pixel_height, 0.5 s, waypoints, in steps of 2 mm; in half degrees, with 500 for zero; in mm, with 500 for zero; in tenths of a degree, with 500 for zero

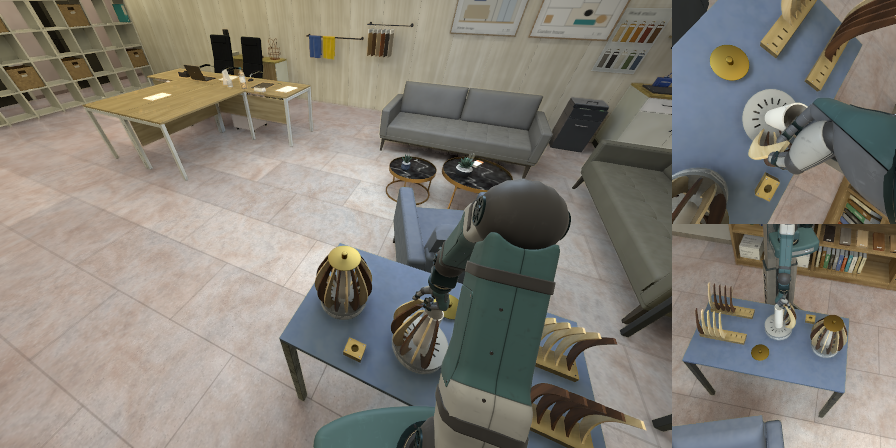R 273 753 466, -50 80 33, 67 60 -44, 5, tips 15 31 124, 16 61 125, 5 41 63. Base. Camera 1820, 0 66 75, 100 0 0

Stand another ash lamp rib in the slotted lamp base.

R422299542500502500512t500491500i500509500m500501504
